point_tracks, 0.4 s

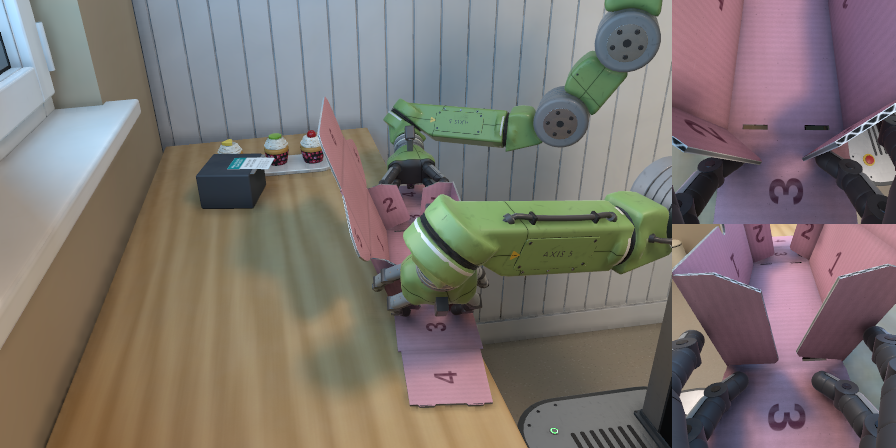R 144 -26 1105, -1 76 -65, -100 5 7, 118, tips 19 -67 149, 18 67 150, -18 30 148, -18 -37 150. L 135 102 855, 7 34 94, 100 -4 -6, 126, tips 19 74 147, 18 -74 144, -18 -38 147, -18 34 148. Base. Camera 1326, -6 -88 -46
0: (409.5, 163.0, 1.184)
1: (452.3, 206.8, 1.101)
2: (376.2, 210.4, 1.110)
3: (0.019, -0.067, 0.149)
4: (0.018, 0.067, 0.150)
5: (-0.018, 0.030, 0.148)
6: (-0.018, -0.037, 0.150)
10: (437.9, 273.2, 0.742)
11: (483.1, 293.8, 0.850)
12: (378.7, 297.3, 0.859)
13: (0.019, 0.074, 0.147)
14: (0.018, -0.074, 0.144)
15: (-0.018, -0.038, 0.147)
16: (-0.018, 0.034, 0.148)
base: (0.000, 0.000, 0.000)

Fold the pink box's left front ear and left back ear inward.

0: (409.9, 165.6, 1.185)
1: (453.0, 209.2, 1.102)
2: (377.4, 213.9, 1.112)
5: (-0.018, 0.032, 0.148)
6: (-0.018, -0.038, 0.150)
10: (438.6, 283.5, 0.757)
11: (477.6, 285.1, 0.872)
12: (381.2, 288.6, 0.879)
14: (0.018, -0.070, 0.147)
16: (-0.018, 0.031, 0.148)
